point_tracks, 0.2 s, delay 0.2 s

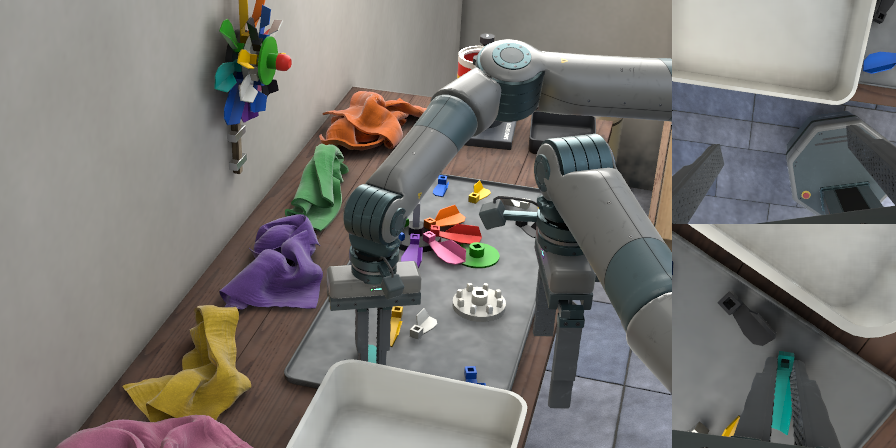R 54 209 1663, 0 86 51, -99 6 -10, 15. L 258 163 1341, 0 86 51, 3 -51 86, 128. Camera 1048, 0 -86 -51
0: (372.4, 296.9, 1.602)
1: (382.7, 362.7, 1.665)
2: (359.4, 364.5, 1.661)
10: (560.6, 275.4, 1.280)
11: (542.3, 323.3, 1.405)
12: (559.4, 399.1, 1.277)

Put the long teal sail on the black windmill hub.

0: (373.2, 280.8, 1.606)
1: (378.7, 347.2, 1.668)
2: (365.4, 348.5, 1.666)
10: (560.5, 275.3, 1.280)
11: (542.1, 323.4, 1.405)
12: (559.1, 399.0, 1.277)
